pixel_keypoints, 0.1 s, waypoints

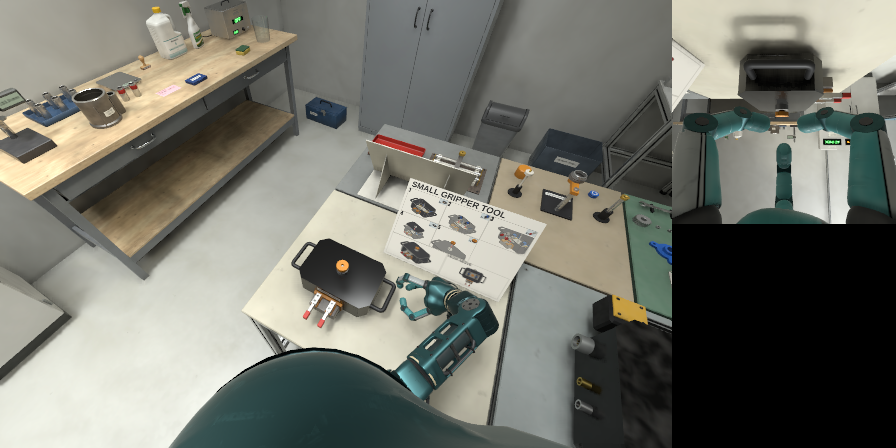R 189 193 807, -70 5 72, -69 22 -69, 35, tips 0 -26 137, 22 13 136, -23 13 136. Base. Head -12 52. Camera 913, 0 -62 -79

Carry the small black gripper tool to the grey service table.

R602611518569596520557608513t500500499i501501501m500500501 B500500500 E499501
